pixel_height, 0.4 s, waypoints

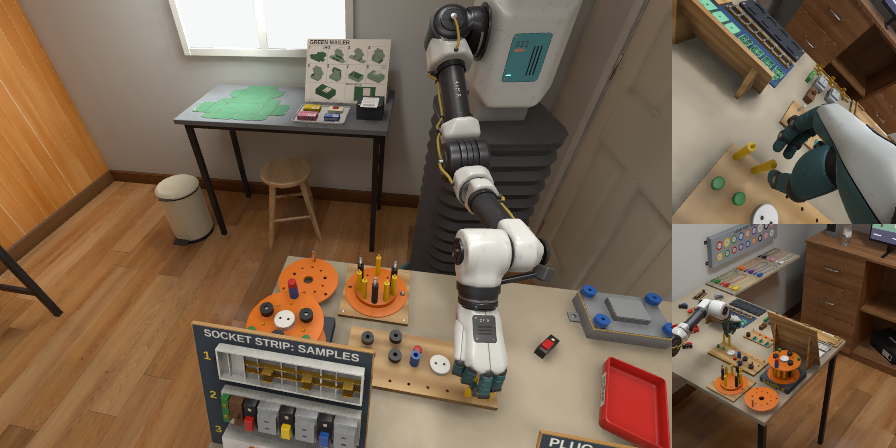R 222 591 281, 0 100 1, -5 1 -100, 20, tips 15 29 125, 24 64 125, 6 64 125, -10 40 66, -22 39 60. Base. Camera 685, -2 65 76, 100 4 0

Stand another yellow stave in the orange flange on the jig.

R473379073499500499501t500500500i500500500m500500500r500500500l501500500 B500500500
